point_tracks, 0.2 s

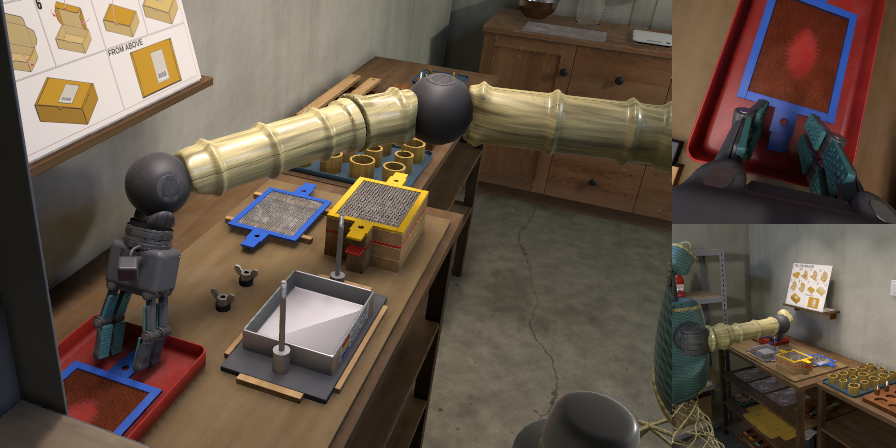R -284 172 969, -20 98 9, -93 -22 29, 50. Base. Camera 675, 6 -88 -48
0: (142.9, 263.3, 0.958)
1: (149.4, 355.2, 0.958)
2: (106.1, 341.5, 0.979)
base: (0.000, 0.000, 0.000)

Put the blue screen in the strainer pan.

0: (142.7, 261.5, 0.957)
1: (149.1, 353.6, 0.957)
2: (105.8, 339.9, 0.978)
